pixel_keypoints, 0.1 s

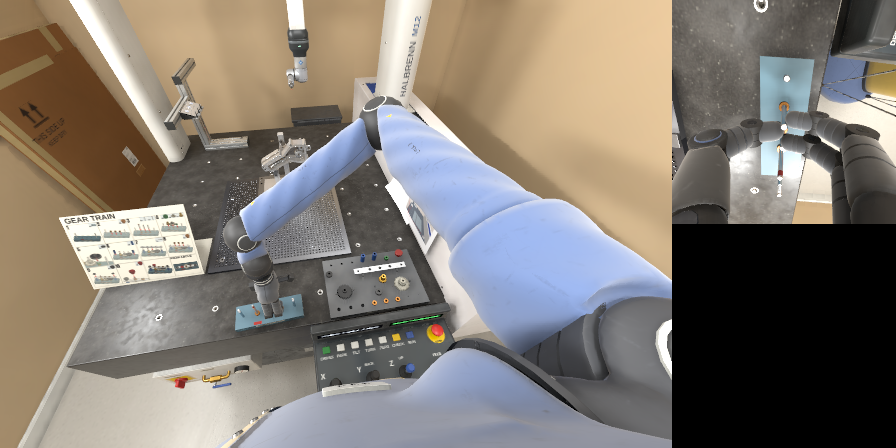R -210 272 822, 0 66 76, 21 74 -64, 0, tips 0 -12 159, 15 11 160, -15 7 159. Base. Camera 873, 0 -66 -75

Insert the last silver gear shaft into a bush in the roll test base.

R432592502439609506439621498t500501500i500497499m500500500 B500500500
